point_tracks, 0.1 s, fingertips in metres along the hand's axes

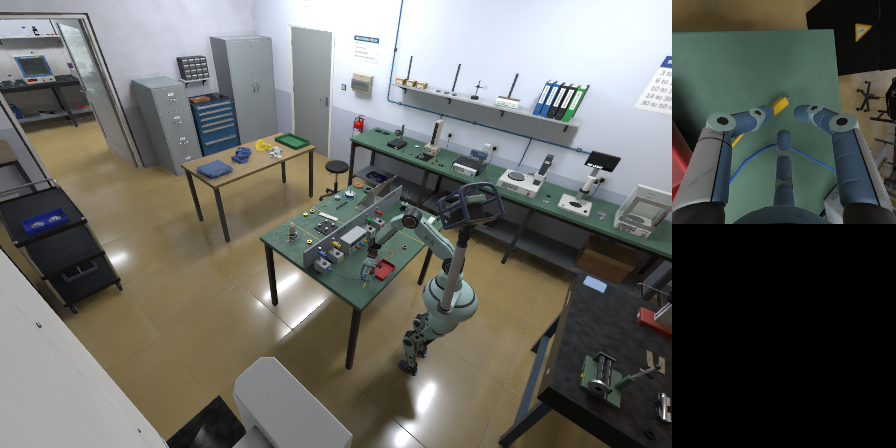R 199 374 2012, -27 96 -1, -93 -26 -26, 28, tips 0 -22 147, 19 11 147, -20 11 147. Base. Camera 1551, 5 -79 -61
0: (369.0, 261.1, 2.014)
1: (367.5, 278.9, 2.019)
2: (361.0, 277.4, 2.006)
3 thumb: (0.000, -0.022, 0.147)
4 index: (0.019, 0.011, 0.147)
5 middle: (-0.020, 0.011, 0.147)
base: (0.000, 0.000, 0.000)

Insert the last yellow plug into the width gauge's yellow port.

0: (368.9, 263.7, 2.012)
1: (367.4, 281.5, 2.017)
2: (360.9, 280.0, 2.004)
3 thumb: (0.000, -0.022, 0.146)
4 index: (0.019, 0.011, 0.146)
5 middle: (-0.019, 0.011, 0.146)
